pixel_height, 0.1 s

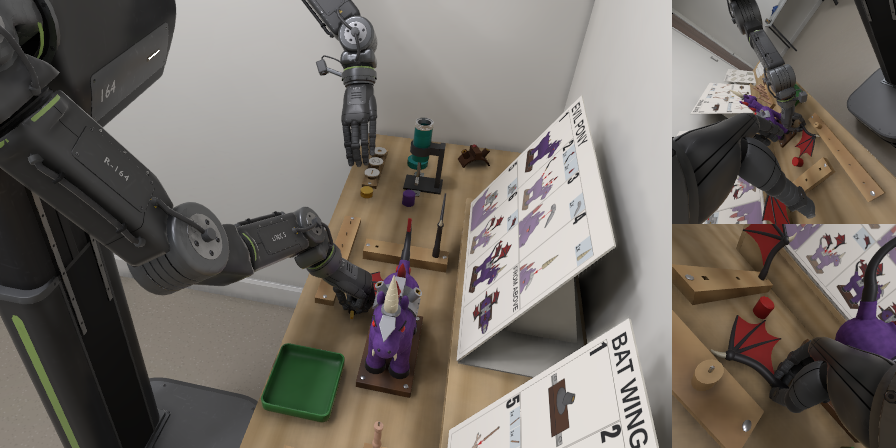R 45 784 759, 0 100 0, 100 0 -7, 9, tips 13 27 104, 20 49 105, 5 50 105, -8 33 49, -18 34 45. L 50 575 974, 17 98 -3, 17 0 99, 81, tips 13 10 103, 18 -89 104, 3 -89 105, -11 -90 102, -24 -88 86. Base. Camera 796, 1 62 79, 100 -2 0

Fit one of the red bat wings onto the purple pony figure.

R352302018500500500491t502515495i499492497m499492496r500501499l500501498 L356147221500500500500t500500500i500500500m500500500r500500500l500500500 B500500500
